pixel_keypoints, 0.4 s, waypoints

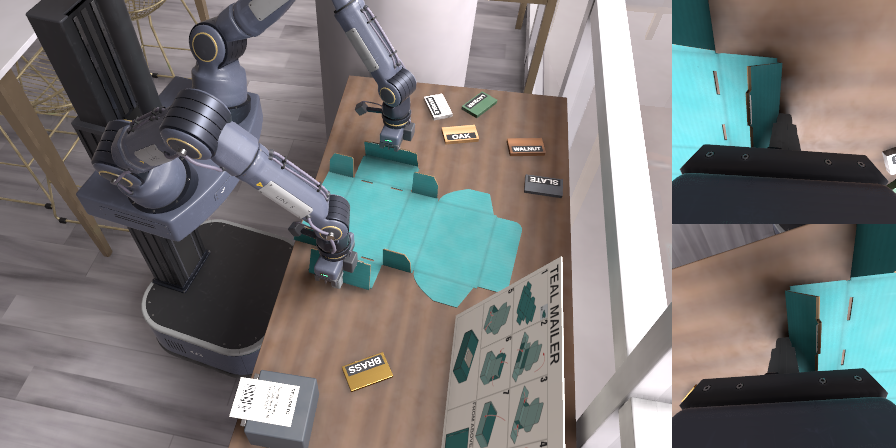R 2 127 1283, 4 62 78, 37 -74 57, 0. L 152 -177 1512, 5 61 79, 36 -75 55, 0. Base. Camera 1112, -5 -61 -79

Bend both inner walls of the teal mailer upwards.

R499513486500567487504556487 L556336474556384477553396473 B500500500
